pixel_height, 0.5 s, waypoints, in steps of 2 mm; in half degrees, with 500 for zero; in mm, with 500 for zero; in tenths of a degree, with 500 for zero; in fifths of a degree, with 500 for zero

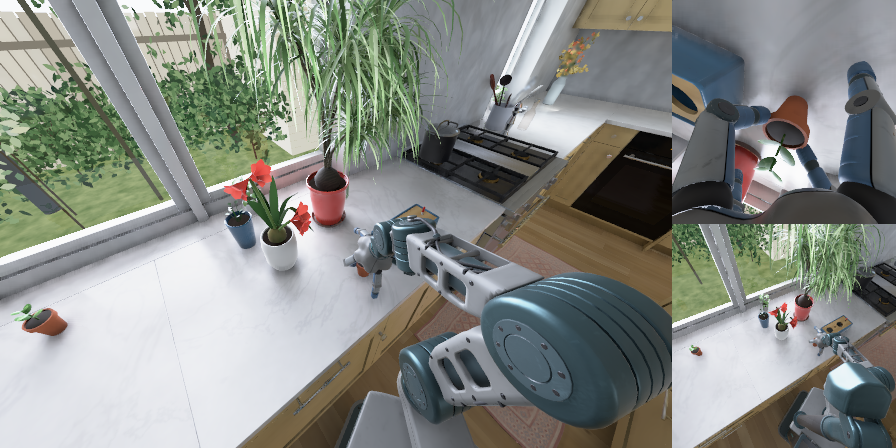R 92 568 431, -11 89 44, -97 0 -25, 53, tips 0 -36 157, 104 0 153, 0 37 157, -102 0 154. Base. Head 30 43. Camera 1556, 0 69 73, 100 0 0

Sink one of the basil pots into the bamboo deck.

R386243529500500500485t500512496i497500502m500480493r504500501 B500500500
